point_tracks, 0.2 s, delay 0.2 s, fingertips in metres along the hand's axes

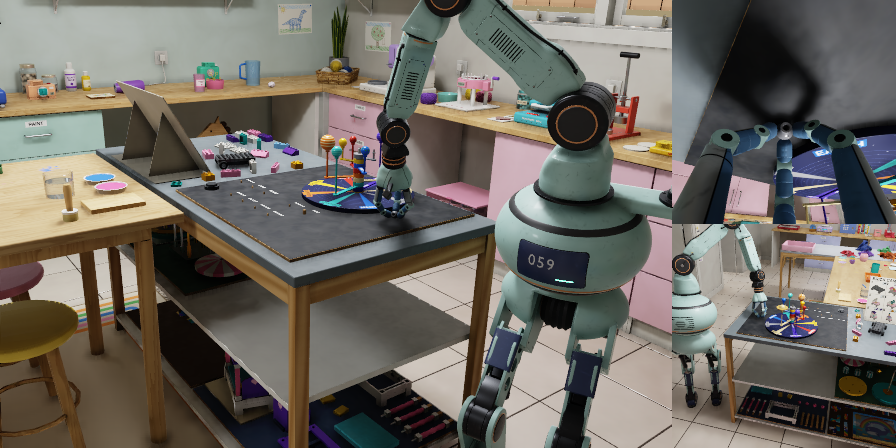R 157 -34 1714, 8 79 61, -70 -39 60, 14, tips 0 -17 146, 16 10 146, -8 5 143. Base. Camera 1331, 2 -94 -34
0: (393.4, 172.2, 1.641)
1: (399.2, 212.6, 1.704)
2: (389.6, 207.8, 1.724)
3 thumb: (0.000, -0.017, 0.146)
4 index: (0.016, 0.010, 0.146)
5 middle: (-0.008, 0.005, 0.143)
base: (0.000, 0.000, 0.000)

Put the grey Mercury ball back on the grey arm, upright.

0: (388.1, 178.9, 1.622)
1: (396.7, 211.6, 1.707)
2: (391.6, 207.9, 1.719)
3 thumb: (0.000, -0.011, 0.143)
4 index: (0.010, 0.002, 0.143)
